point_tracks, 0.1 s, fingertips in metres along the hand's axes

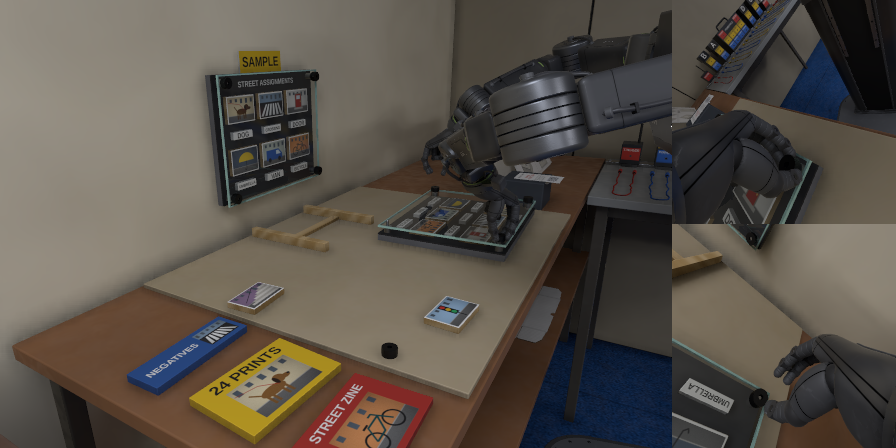R 267 -142 1302, 2 95 32, -78 -19 60, 26, tips 12 20 104, 20 58 105, 5 59 105, -8 34 55, -18 33 50. L 318 21 950, 2 95 32, -86 17 -47, 13, tips 14 -27 104, 20 -52 105, 5 -53 105, -8 -35 48, -18 -35 43. Base. Camera 394, -2 -95 -32
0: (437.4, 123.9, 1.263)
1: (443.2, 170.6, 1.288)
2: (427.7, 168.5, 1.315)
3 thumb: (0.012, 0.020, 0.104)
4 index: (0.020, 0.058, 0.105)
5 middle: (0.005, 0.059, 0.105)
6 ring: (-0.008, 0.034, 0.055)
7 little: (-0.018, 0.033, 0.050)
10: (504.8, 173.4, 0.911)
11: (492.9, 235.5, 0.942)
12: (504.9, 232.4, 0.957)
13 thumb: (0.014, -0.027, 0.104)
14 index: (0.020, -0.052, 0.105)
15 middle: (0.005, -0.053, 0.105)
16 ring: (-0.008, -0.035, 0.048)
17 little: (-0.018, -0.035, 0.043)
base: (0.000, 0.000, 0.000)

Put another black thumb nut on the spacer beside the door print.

0: (437.4, 124.0, 1.263)
1: (443.2, 170.7, 1.288)
2: (427.6, 168.6, 1.316)
10: (504.5, 172.9, 0.913)
11: (494.0, 233.6, 0.951)
12: (504.3, 233.4, 0.951)
13 thumb: (0.014, -0.037, 0.101)
14 index: (0.019, -0.047, 0.103)
15 middle: (0.005, -0.048, 0.103)
16 ring: (-0.009, -0.035, 0.047)
17 little: (-0.018, -0.034, 0.043)
